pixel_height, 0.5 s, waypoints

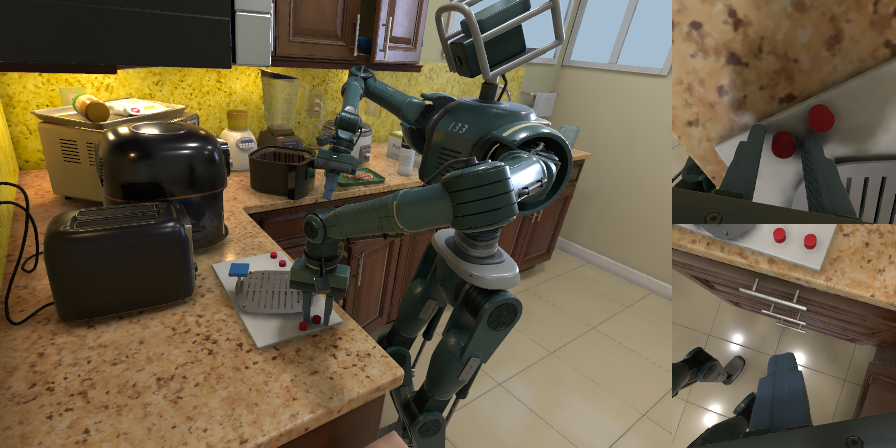R 8 400 1047, -20 90 -39, -89 0 46, 0. L 2 525 672, -1 100 -1, -99 -1 16, 31. Base. Camera 549, 3 42 91, 100 -8 0

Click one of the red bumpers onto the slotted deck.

R327195149500500500501 L316316024500500500469 B500500500
